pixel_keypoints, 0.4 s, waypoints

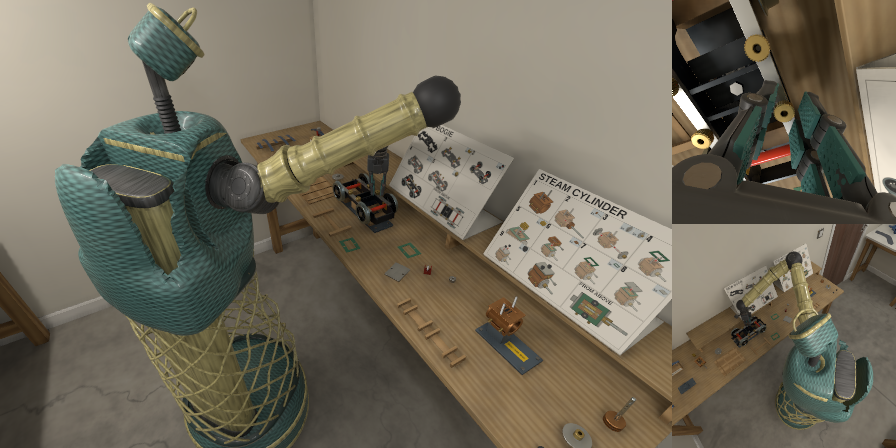R 168 -144 1469, 4 80 59, 99 5 -15, 24. Base. Camera 883, -4 -80 -60

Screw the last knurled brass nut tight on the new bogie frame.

R541406500538445499543446501 B500500500
